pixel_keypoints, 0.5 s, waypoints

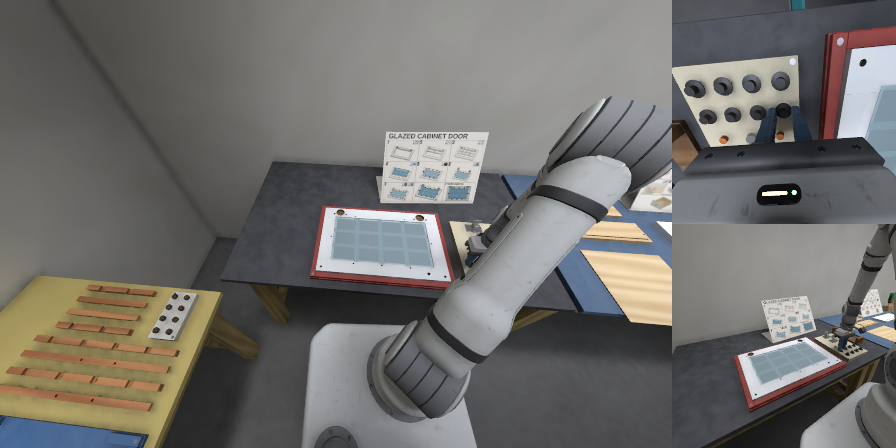R 479 133 784, -1 63 77, -100 -7 5, 21. Base. Camera 738, 0 -63 -78

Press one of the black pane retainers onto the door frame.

R652527505637557505631556504 B500500500
